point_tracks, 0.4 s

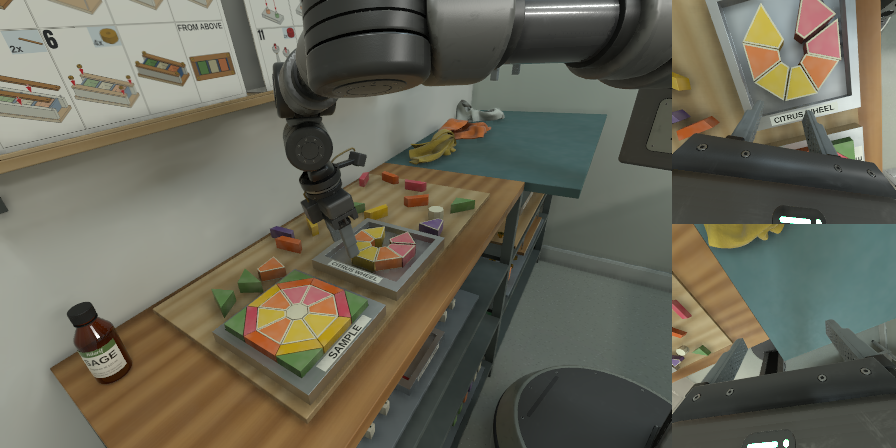R 497 -442 1026, 10 88 47, 77 -37 52, 110. L 16 34 661, 29 77 56, 44 41 -80, 55. Base. Camera 420, -10 -88 -47
0: (510.4, 25.2, 0.969)
1: (492.7, 75.3, 0.992)
2: (515.8, 69.0, 1.060)
10: (323.6, 188.3, 0.593)
11: (352.8, 250.6, 0.631)
12: (334.5, 232.4, 0.691)
base: (0.000, 0.000, 0.000)

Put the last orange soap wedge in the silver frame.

0: (510.3, 25.4, 0.970)
1: (492.6, 75.4, 0.992)
2: (515.7, 69.1, 1.060)
10: (295.8, 185.5, 0.622)
11: (293.2, 254.2, 0.642)
12: (286.7, 234.4, 0.706)
